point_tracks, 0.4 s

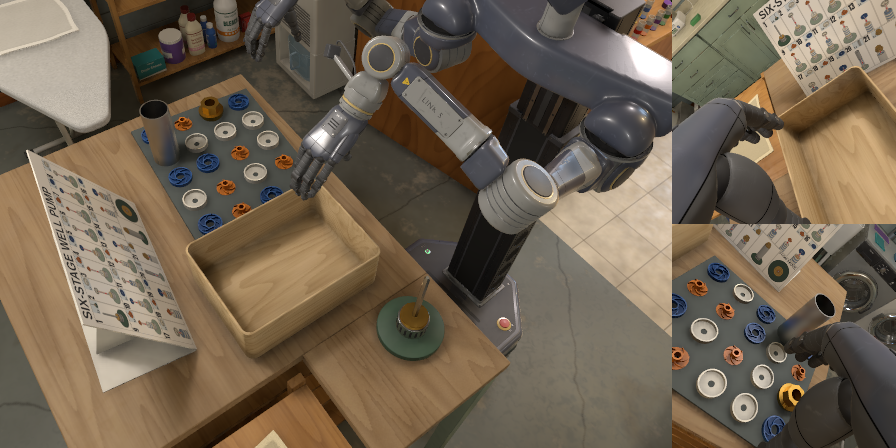R -136 -416 1351, -4 58 81, -77 50 -40, 96, tips 15 -12 123, 21 106 124, 4 106 125, -13 107 122, -28 104 102. L -26 -98 1046, -4 58 81, 77 -50 40, 96, tips 15 12 123, 21 -106 124, 4 -106 125, -13 -107 122, -28 -104 102. Base. Camera 1126, 5 -58 -81
0: (274.6, -0.5, 1.253)
1: (296.6, 36.3, 1.374)
2: (256.3, 54.9, 1.328)
3: (0.015, -0.012, 0.123)
4: (0.021, 0.106, 0.124)
5: (0.004, 0.106, 0.125)
6: (-0.013, 0.107, 0.122)
7: (-0.028, 0.104, 0.102)
10: (322.5, 121.3, 0.949)
11: (345.3, 154.8, 1.069)
12: (295.3, 184.3, 1.023)
13: (0.015, 0.012, 0.123)
14: (0.021, -0.106, 0.124)
15: (0.004, -0.106, 0.125)
16: (-0.013, -0.107, 0.122)
17: (-0.028, -0.104, 0.102)
base: (0.000, 0.000, 0.000)

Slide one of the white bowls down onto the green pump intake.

0: (275.2, -0.3, 1.252)
1: (297.0, 36.5, 1.372)
2: (256.7, 55.0, 1.326)
10: (323.4, 122.1, 0.947)
11: (345.9, 155.6, 1.068)
12: (295.9, 185.0, 1.022)
base: (0.013, -0.047, 0.039)
